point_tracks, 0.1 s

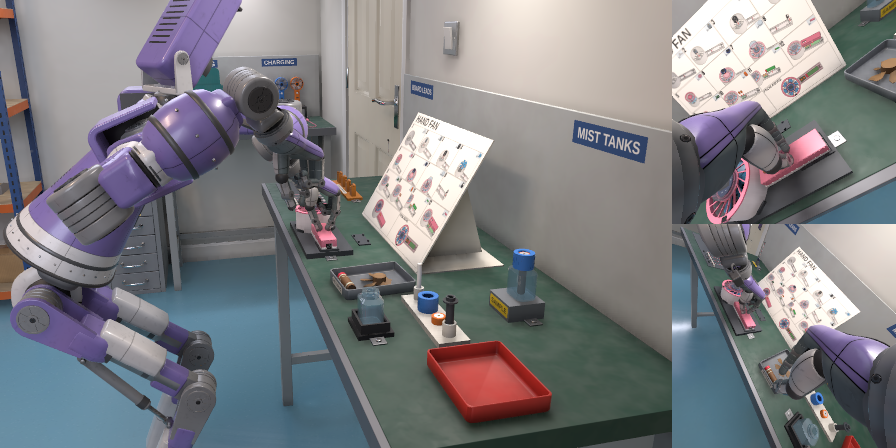R -67 -41 1080, 2 95 30, 67 -23 70, 2, tips 15 34 124, 16 59 125, 6 44 74, -10 40 66. L -27 3 1384, 1 95 31, -98 8 -21, 0, tips 15 -37 124, 16 -56 125, 6 -44 74, -10 -41 66. Base. Camera 480, -1 -95 -31
0: (294.1, 131.4, 1.043)
1: (292.0, 201.0, 1.072)
2: (301.1, 198.3, 1.087)
3: (0.015, 0.034, 0.124)
4: (0.016, 0.059, 0.125)
5: (0.006, 0.044, 0.074)
6: (-0.010, 0.040, 0.066)
10: (321.9, 172.3, 1.348)
11: (318.5, 224.8, 1.382)
12: (327.2, 224.1, 1.386)
13: (0.015, -0.037, 0.124)
14: (0.016, -0.056, 0.125)
15: (0.006, -0.044, 0.074)
16: (-0.010, -0.041, 0.066)
base: (0.000, 0.000, 0.000)

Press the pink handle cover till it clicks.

0: (294.1, 131.4, 1.043)
1: (292.0, 201.0, 1.072)
2: (301.2, 198.4, 1.087)
10: (322.1, 175.9, 1.350)
11: (318.5, 228.2, 1.385)
12: (327.2, 227.5, 1.389)
13: (0.016, -0.047, 0.121)
14: (0.017, -0.047, 0.122)
15: (0.006, -0.044, 0.071)
16: (-0.010, -0.041, 0.064)
